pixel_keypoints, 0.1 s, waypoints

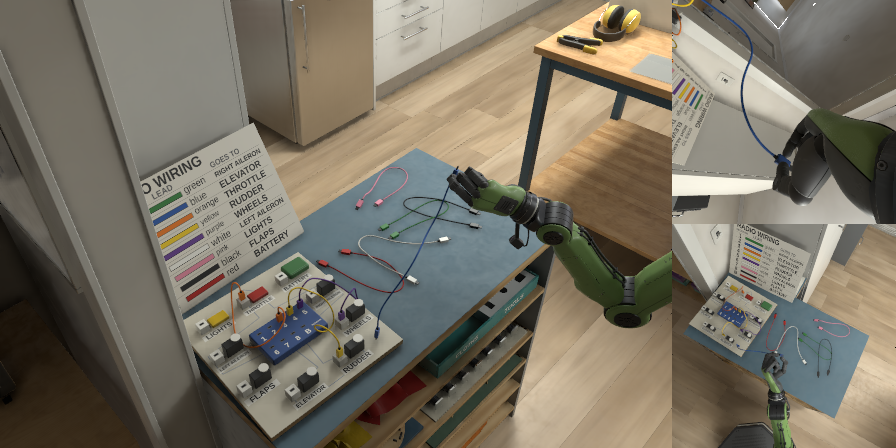R 232 -101 1237, -64 -64 42, -63 12 -77, 3, tips 18 33 107, 19 57 107, 7 45 63, -10 43 56. Base. Camera 1941, -4 -75 -66

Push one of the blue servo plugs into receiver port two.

R670476521624431526620432531t500507497i501493496m500500500r500500500 B500500500
